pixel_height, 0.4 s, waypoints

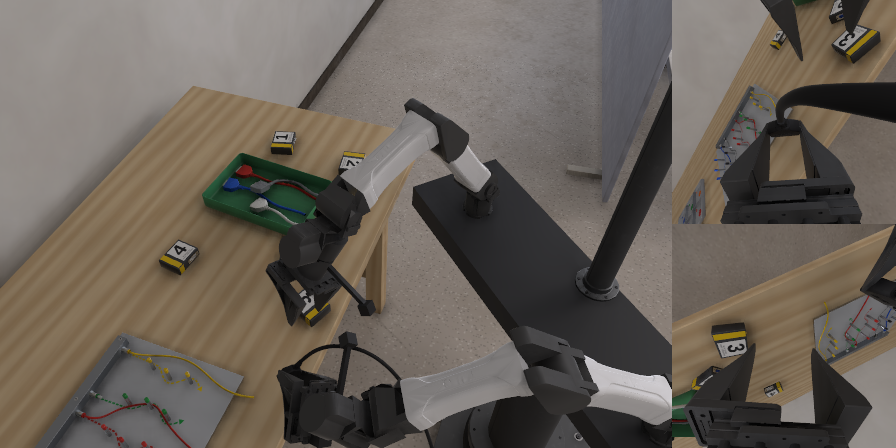R -99 965 655, -47 88 -7, -63 -39 -67, 75. L -120 959 521, -67 49 55, 72 59 35, 39. Camera 1096, -3 73 68, 100 4 0

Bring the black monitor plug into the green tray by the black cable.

R303323173440488478461 L291373137500501500491
